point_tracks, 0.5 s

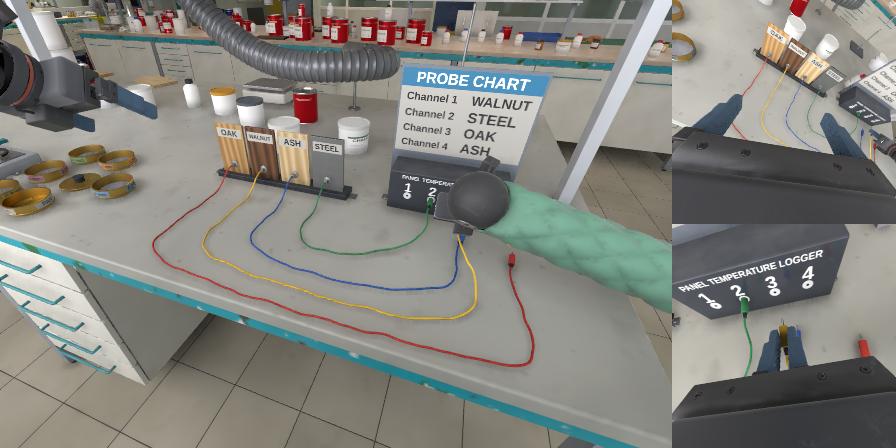R 268 -14 695, 25 10 96, 95 19 -26, 11. L -340 -165 498, 23 1 97, 97 -10 -23, 110. Camera 1376, 0 -81 -59
0: (467.5, 208.2, 0.579)
1: (451.6, 215.1, 0.699)
2: (466.8, 217.8, 0.691)
10: (24.4, 82.1, 0.382)
11: (150.4, 108.7, 0.483)
12: (82.2, 123.3, 0.514)

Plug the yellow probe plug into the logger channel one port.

0: (407.7, 193.1, 0.627)
1: (405.6, 202.0, 0.745)
2: (414.3, 203.7, 0.740)
10: (24.9, 82.2, 0.382)
11: (150.8, 108.8, 0.483)
12: (82.7, 123.4, 0.514)
